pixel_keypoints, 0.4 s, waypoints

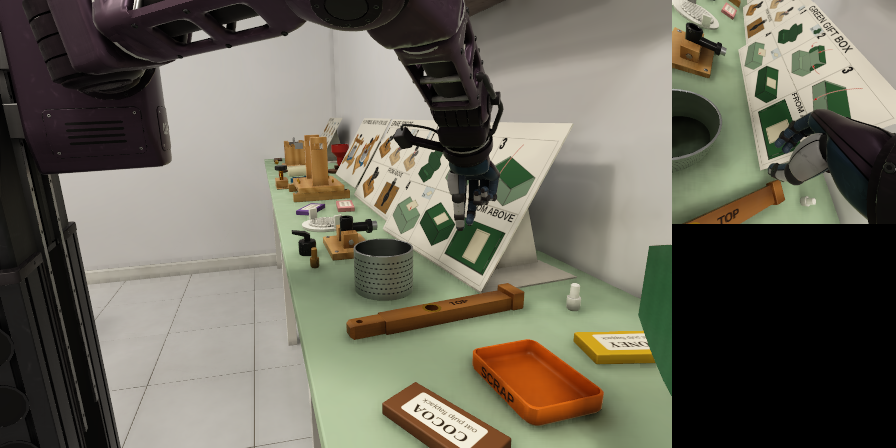R 195 -7 647, 3 97 26, 48 -24 84, 21, tips 12 22 105, 20 56 106, 6 57 106, -8 34 55, -18 33 50. Base. Camera 296, -4 -97 -26

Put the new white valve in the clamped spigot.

R749415426732545437748535424t500500500i500500500m500500500r500500500l500500500 B500500500
